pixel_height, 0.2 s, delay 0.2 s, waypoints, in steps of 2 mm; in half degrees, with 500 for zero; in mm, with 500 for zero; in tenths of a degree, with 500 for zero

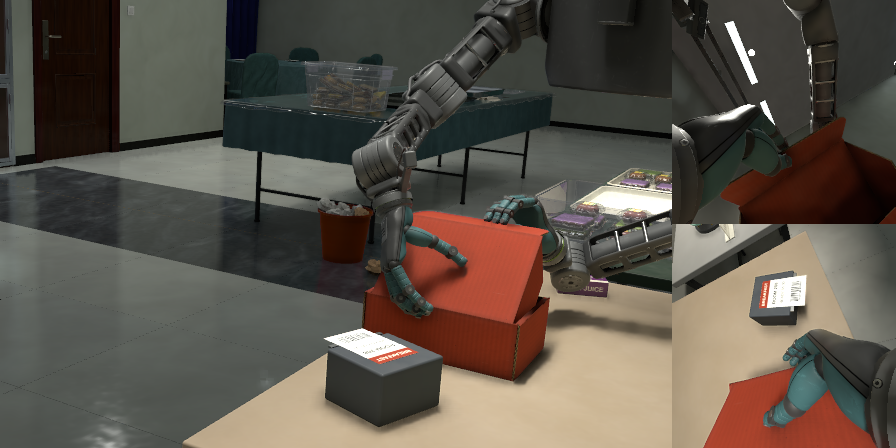R 189 386 1294, 82 55 -18, -56 67 -50, 83, tips 15 -2 124, 21 96 125, 4 96 126, -10 102 120. L 286 316 1434, -75 1 -67, 15 98 -15, 0, tips 14 -41 123, 20 -54 125, 1 -51 125, -12 -49 121. Base. Camera 1312, 1 23 97, 100 -6 0

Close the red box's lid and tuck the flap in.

R442283462501500499501t500501500i500500500m500500500r497486502 L491224496501499498500t499470484i499521490m504513492r501507497 B500500500
